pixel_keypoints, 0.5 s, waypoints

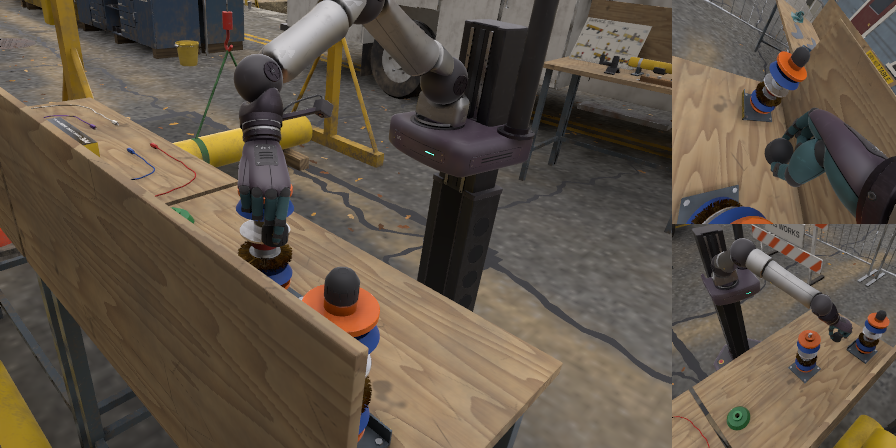R -96 7 828, -6 88 48, 21 48 -85, 21, tips 14 22 124, 14 70 125, 7 45 63, -10 43 56, -22 42 51. Base. Camera 653, 6 -87 -48

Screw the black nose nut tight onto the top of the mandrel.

R428316520424421509432429530t506534488i506466486m500500500r500500500l501500500 B500500500
